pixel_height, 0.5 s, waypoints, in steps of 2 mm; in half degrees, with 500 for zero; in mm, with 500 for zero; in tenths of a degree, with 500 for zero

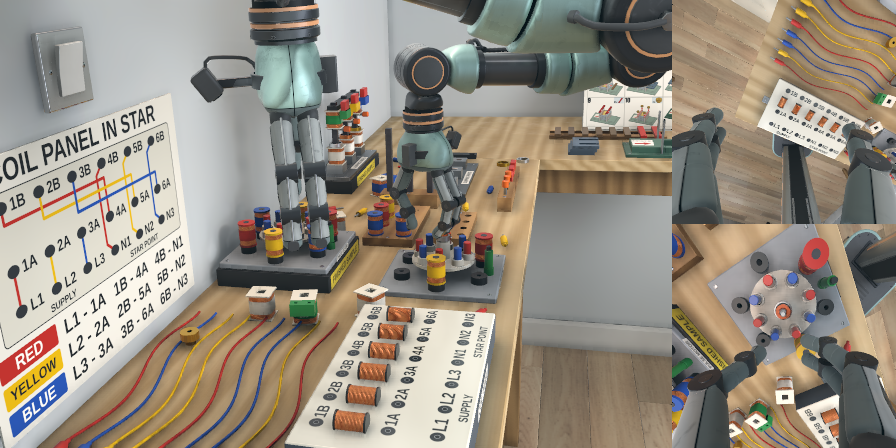R 119 384 1100, 2 100 1, 74 -1 -67, 38, tips 0 -28 146, 12 26 147, -12 27 147. L -46 207 662, 0 100 0, -13 0 99, 126, tips 0 75 145, 12 -74 147, -12 -74 147. Base. Camera 1288, -2 32 95, 100 5 0

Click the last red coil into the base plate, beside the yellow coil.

R404182470500503501501t500499500i500500500m500501500 L297203541500500500500 B500500500
